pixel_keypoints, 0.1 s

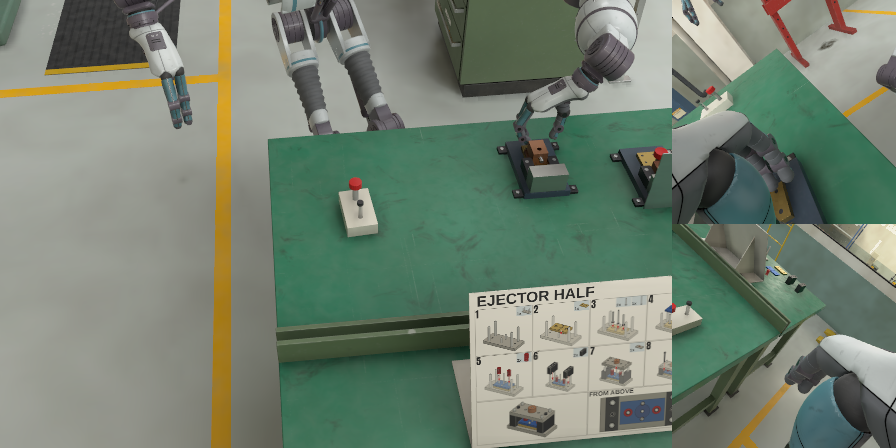R -352 -272 1746, 2 69 72, 39 66 -65, 119, tips 21 -14 152, 30 130 154, 6 130 155. L 501 -222 1957, 2 71 70, 99 -8 6, 47, tips 22 -24 154, 34 -91 155, 9 -92 154. Base. Camera 1326, -2 -69 -72

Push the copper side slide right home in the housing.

R330245500 L716305498722364498692367498t500500500i500500500m500500500
